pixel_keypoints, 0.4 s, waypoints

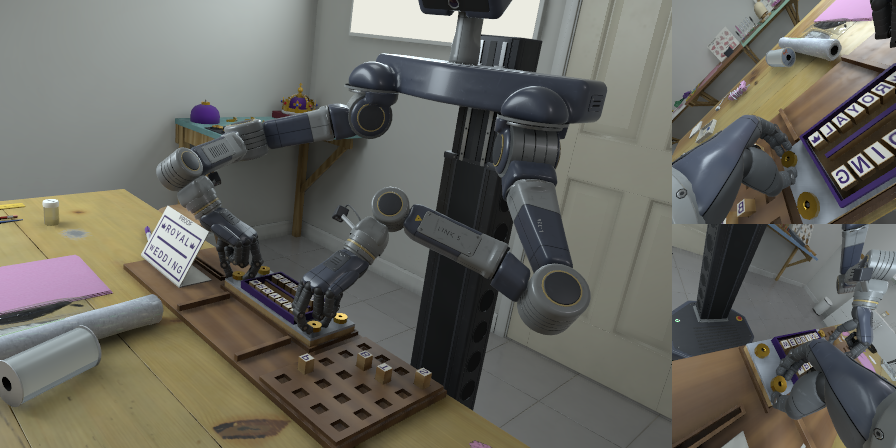R -198 98 1155, -4 95 30, 98 10 -19, 24, tips 15 27 124, 23 66 126, 6 66 125, -10 40 63, -21 39 57. L -35 172 988, -16 94 29, 79 -5 61, 24, tips 16 -27 124, 24 -68 125, 7 -65 125, -10 -40 62, -22 -39 56. Base. Camera 530, 10 -94 -32

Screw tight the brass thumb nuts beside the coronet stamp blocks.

R403487501398569500409572502t501510498i500495498m500496498r500500500l500500500 L488551500486644495471648504t500491498i500506499m499505498r500500502l501500501 B500500500
